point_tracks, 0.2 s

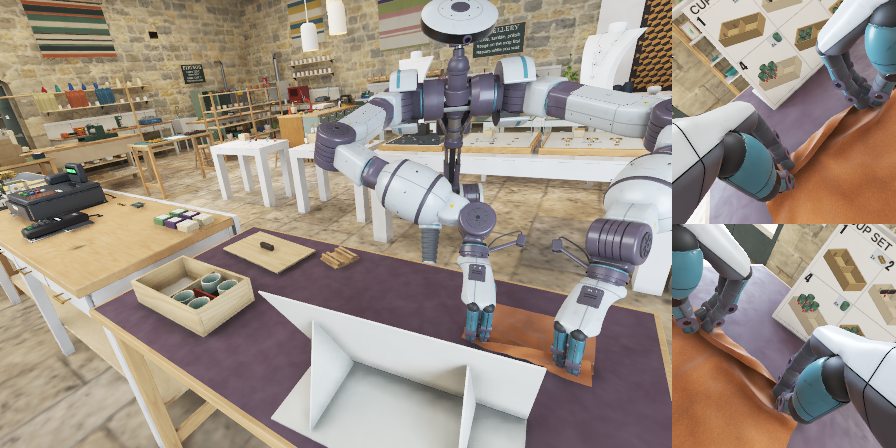R 325 245 774, 10 93 36, -39 37 -85, 0, tips 19 52 152, 31 65 154, 6 66 154. L 463 269 680, 9 92 37, 72 -31 62, 0, tips 21 -47 154, 30 -67 154, 6 -67 154. Base. Camera 1421, -11 -91 -39
0: (481.1, 285.4, 0.731)
1: (478.1, 328.2, 0.782)
2: (477.8, 333.8, 0.765)
3: (0.019, 0.052, 0.152)
4: (0.031, 0.065, 0.154)
5: (0.006, 0.066, 0.154)
10: (577.4, 307.8, 0.636)
11: (568.2, 355.0, 0.686)
12: (565.1, 360.6, 0.674)
13: (0.021, -0.047, 0.154)
14: (0.030, -0.067, 0.154)
15: (0.006, -0.067, 0.154)
base: (0.000, 0.000, 0.000)

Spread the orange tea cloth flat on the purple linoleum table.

0: (480.2, 287.7, 0.729)
1: (477.3, 329.4, 0.783)
2: (476.9, 336.9, 0.761)
3: (0.023, 0.042, 0.154)
4: (0.030, 0.074, 0.154)
5: (0.006, 0.071, 0.154)
10: (577.9, 311.6, 0.633)
11: (568.9, 358.2, 0.685)
12: (565.3, 365.0, 0.670)
13: (0.021, -0.045, 0.153)
14: (0.029, -0.073, 0.153)
15: (0.006, -0.072, 0.154)
